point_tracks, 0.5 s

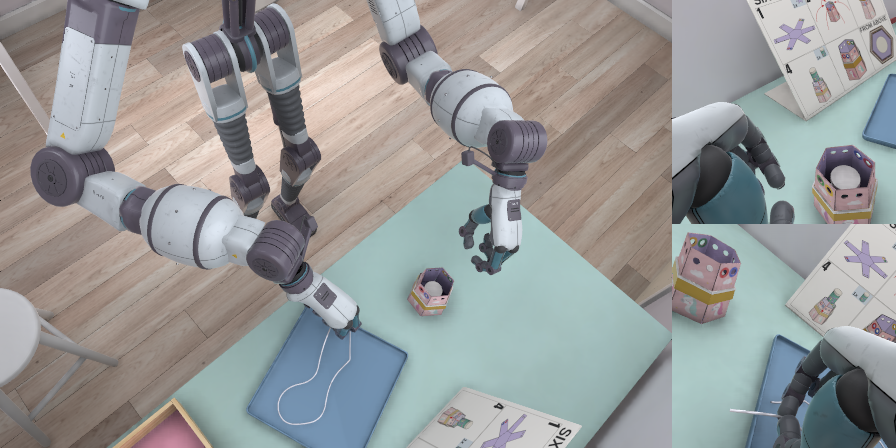R -7 202 1129, -3 49 87, 81 52 -27, 0, tips 24 50 133, 29 64 135, 9 54 85. L 281 63 1136, -37 53 76, -36 -84 41, 6, tips 24 -40 133, 26 -77 135, 8 -54 93. Base. Camera 1932, 6 -47 -88
0: (333.5, 299.2, 1.025)
1: (328.0, 318.0, 1.132)
2: (335.7, 323.5, 1.127)
3: (0.024, 0.050, 0.133)
4: (0.029, 0.064, 0.135)
5: (0.009, 0.054, 0.085)
10: (504.9, 222.4, 1.045)
11: (466.9, 248.0, 1.142)
12: (472.6, 258.6, 1.131)
13: (0.024, -0.040, 0.133)
14: (0.026, -0.077, 0.135)
15: (0.008, -0.054, 0.093)
base: (0.000, 0.000, 0.000)

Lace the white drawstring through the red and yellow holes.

0: (333.6, 298.6, 1.022)
1: (328.0, 317.3, 1.129)
2: (335.8, 322.9, 1.124)
3: (0.026, 0.059, 0.128)
4: (0.030, 0.056, 0.130)
5: (0.009, 0.055, 0.079)
10: (504.8, 222.6, 1.046)
11: (466.8, 248.2, 1.142)
12: (472.4, 258.6, 1.132)
15: (0.009, -0.054, 0.094)
